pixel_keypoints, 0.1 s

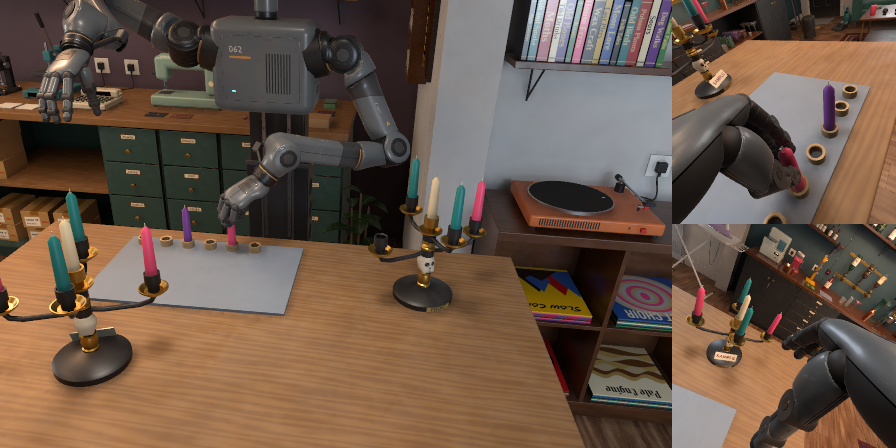R -544 -236 1121, 8 95 29, -18 30 -94, 96, tips 17 -13 122, 29 106 123, 6 107 125, -18 107 121. L -270 -15 1356, -31 71 63, 68 -29 67, 13, tips 17 -29 124, 25 -60 125, 6 -58 125, -13 -40 67. Camera 1557, 3 -90 -44

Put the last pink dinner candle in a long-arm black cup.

R232245500 L404437500398488497391492503t501491498i500501499m500504498r500500500
